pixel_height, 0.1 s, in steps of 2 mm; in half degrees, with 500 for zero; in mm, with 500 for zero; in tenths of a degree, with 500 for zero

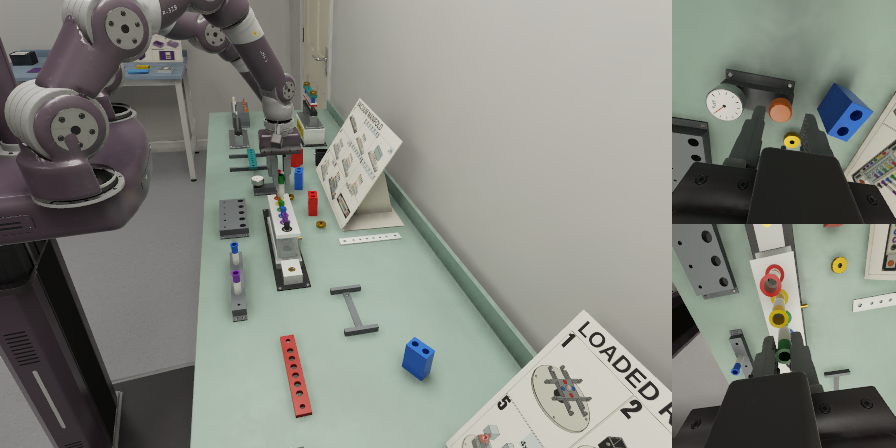R -120 449 926, 0 100 0, 97 0 24, 18. L -166 566 1221, 0 100 0, 97 0 24, 42. Base. Camera 1436, 2 53 85, 100 -4 0

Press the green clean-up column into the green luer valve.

R280178494500500500482 L277170435 B500500500
